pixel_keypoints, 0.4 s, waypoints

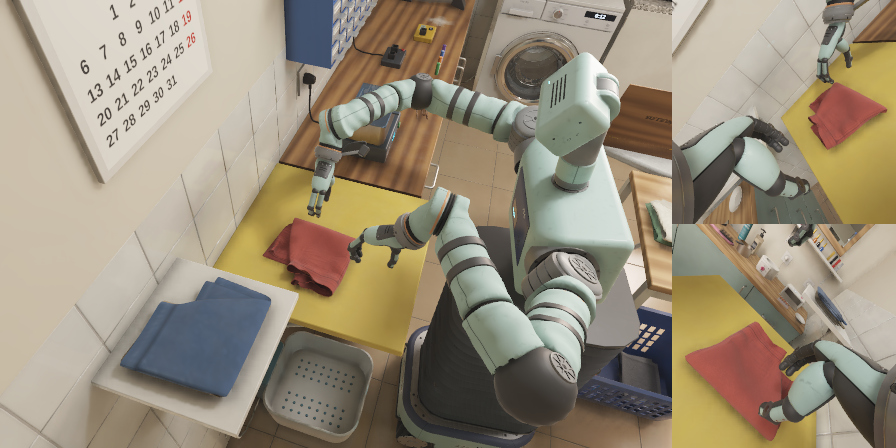R -36 -46 1130, -7 70 71, -37 64 -67, 49, tips 13 9 104, 18 70 105, 4 71 105. L 76 68 890, -5 66 75, 96 24 -15, 50, tips 13 -8 105, 18 -71 105, 4 -71 105. Base. Camera 1810, 4 -66 -75

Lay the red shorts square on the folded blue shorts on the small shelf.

R475423527478468521469490526t500501500i500499500m500498500 L528463660534519656504521631t500501500i500500500m500501500 B500500500
